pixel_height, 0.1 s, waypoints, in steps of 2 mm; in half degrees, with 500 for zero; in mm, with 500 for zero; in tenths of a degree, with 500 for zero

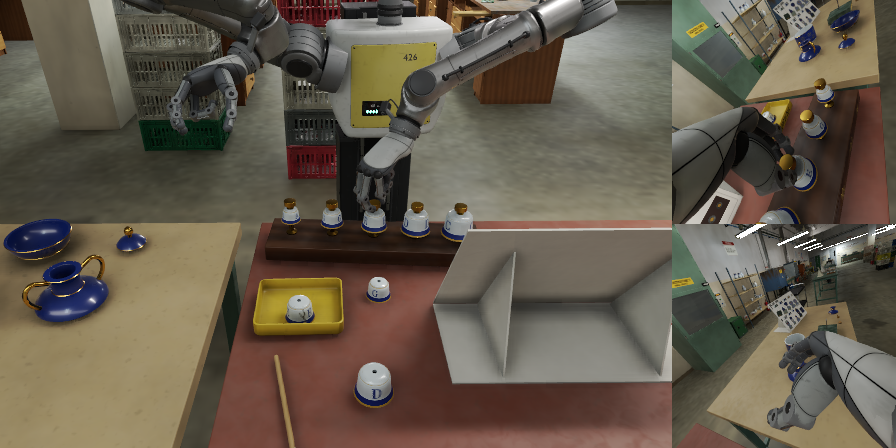R -236 323 860, 4 65 -76, -100 0 -5, 63, tips 12 11 134, 26 90 135, 7 91 135, -11 44 71. L 76 523 930, 0 100 0, 72 0 70, 20, tips 15 -31 134, 27 -67 135, 6 -67 135, -12 -47 60. Base. Camera 1505, 0 53 85, 100 1 0

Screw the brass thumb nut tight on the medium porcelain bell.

R204123591500500500499t500500500i500500500m500500501r500500500 L374201491500484500501t500500499i500499500m500499500r500501500 B500500500
